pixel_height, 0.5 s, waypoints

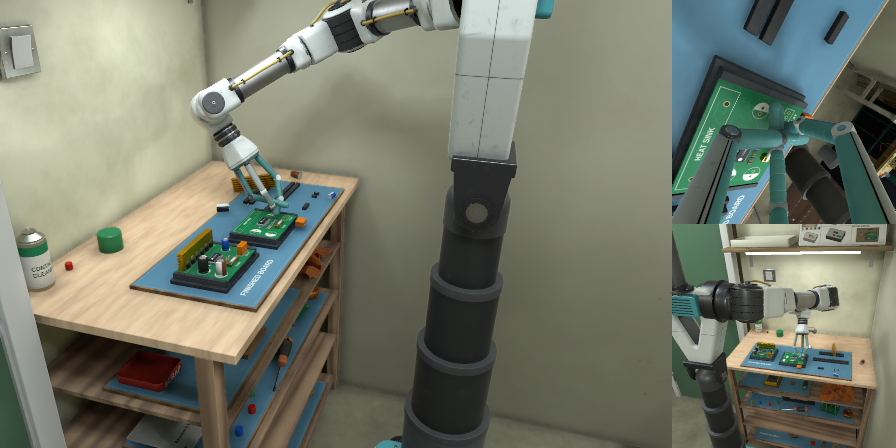R -118 523 1186, 56 82 -11, 79 -57 -22, 29, tips 0 25 186, -11 -8 189, 16 -18 182. Base. Camera 567, 1 42 91, 100 -3 0

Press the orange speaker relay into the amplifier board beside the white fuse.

R275211042505500518471t500475513i518510510m477521516 B500500500
